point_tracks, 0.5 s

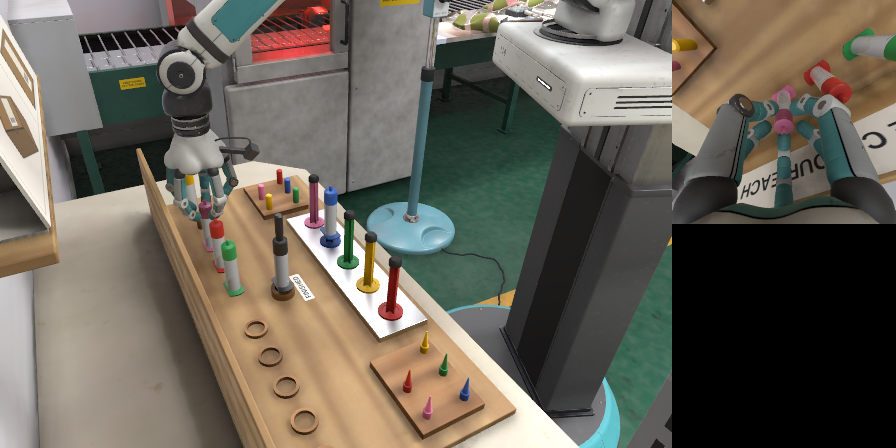R -237 -31 908, -1 83 56, -89 25 -39, 33, tips 0 -24 147, 23 -7 147, 14 20 147, -14 20 146, -23 -8 147. Base. Camera 588, 1 -83 -56
0: (194.0, 145.2, 0.841)
1: (218.2, 202.4, 0.919)
2: (189.4, 209.4, 0.898)
3: (0.000, -0.024, 0.147)
4: (0.023, -0.007, 0.147)
5: (0.014, 0.020, 0.147)
6: (-0.014, 0.020, 0.146)
7: (-0.023, -0.008, 0.147)
base: (0.000, 0.000, 0.000)

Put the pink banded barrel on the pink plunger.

0: (194.1, 145.9, 0.842)
1: (210.5, 204.9, 0.914)
2: (197.5, 208.0, 0.904)
3: (0.000, -0.008, 0.142)
4: (0.003, -0.001, 0.139)
5: (0.002, 0.003, 0.139)
6: (-0.002, 0.002, 0.139)
7: (-0.003, -0.001, 0.139)
